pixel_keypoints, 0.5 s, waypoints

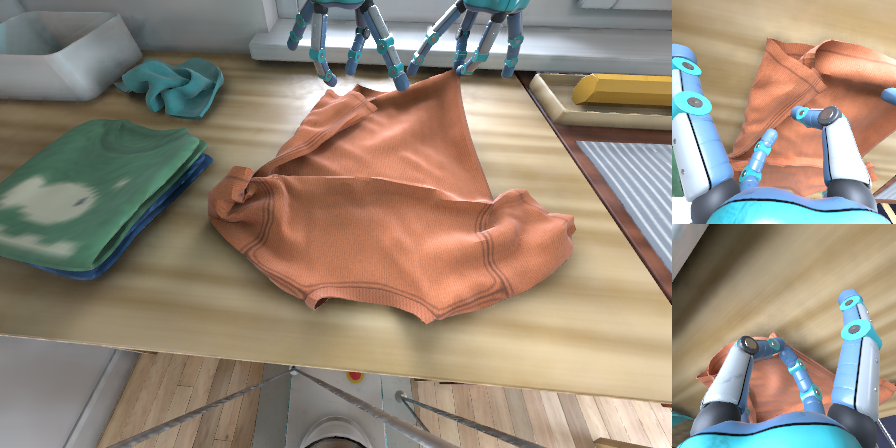R 194 -239 373, -4 56 83, 3 83 -56, 0, tips 0 -8 121, 75 0 122, 0 3 117, -75 0 122. L 7 -214 337, 1 56 83, 65 -63 42, 26, tips 0 20 123, 96 0 108, 0 -20 123, -96 0 109. Base. Head 0 56. Camera 239, 0 -56 -83

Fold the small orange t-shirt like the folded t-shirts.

R669124518t500514491i500500500m500486490r499500500 L516143610523293580503312580i500500500m500500500r500500500
